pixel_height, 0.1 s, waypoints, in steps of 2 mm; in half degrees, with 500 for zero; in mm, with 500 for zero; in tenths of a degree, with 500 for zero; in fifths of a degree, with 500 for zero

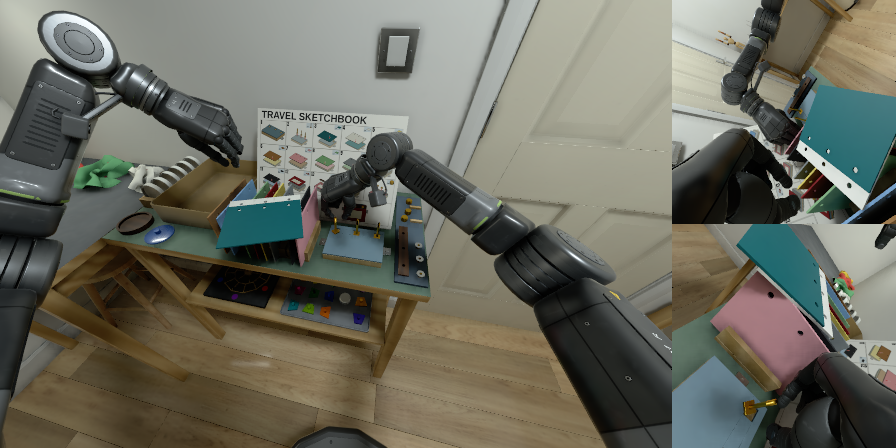R 1 387 449, 3 98 21, -99 0 12, 9, tips 15 30 125, 16 64 125, 6 44 73, -10 41 64, -21 39 59. L -222 218 424, 9 91 41, -98 0 21, 1, tips 15 -35 125, 16 -58 126, 7 -44 74, -10 -41 66, -22 -39 60. Base. Head 4 33. Camera 1258, -1 68 73, 100 1 0

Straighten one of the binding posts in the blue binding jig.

R336215435494501502501t500500500i500500500m500500501r499500501l500500500 L229161520500500499501t500499500i500500500m500500500r500500499l500500500 B500500500 E497499
